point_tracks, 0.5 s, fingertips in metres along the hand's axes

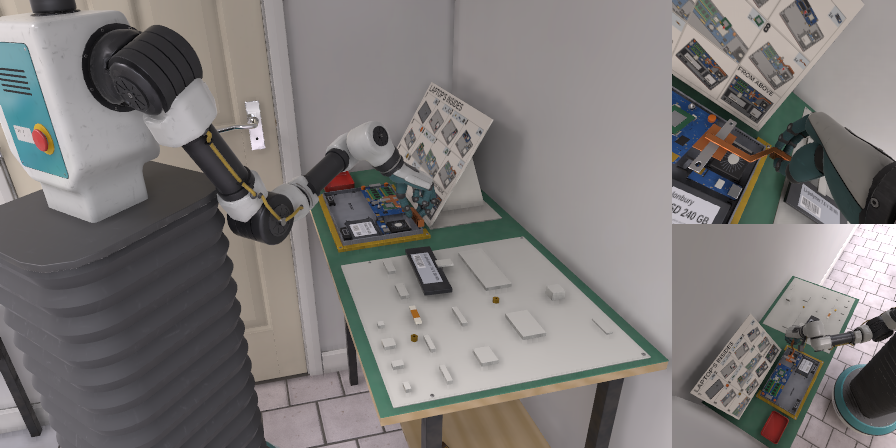R 185 -29 1265, 7 89 46, 98 -15 13, 9, tips 15 35 124, 24 59 124, 6 60 125, -10 43 56, -22 42 51. Base. Camera 642, -7 -89 -46
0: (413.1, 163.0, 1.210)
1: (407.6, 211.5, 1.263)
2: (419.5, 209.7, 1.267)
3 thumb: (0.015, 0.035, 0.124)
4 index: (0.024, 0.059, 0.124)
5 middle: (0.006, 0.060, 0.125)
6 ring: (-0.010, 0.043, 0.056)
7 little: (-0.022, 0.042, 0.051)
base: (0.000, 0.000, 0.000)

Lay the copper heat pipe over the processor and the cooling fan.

0: (411.5, 158.3, 1.237)
1: (407.9, 205.9, 1.290)
2: (415.9, 204.7, 1.292)
3 thumb: (0.016, 0.048, 0.120)
4 index: (0.023, 0.053, 0.122)
5 middle: (0.006, 0.053, 0.122)
6 ring: (-0.011, 0.043, 0.056)
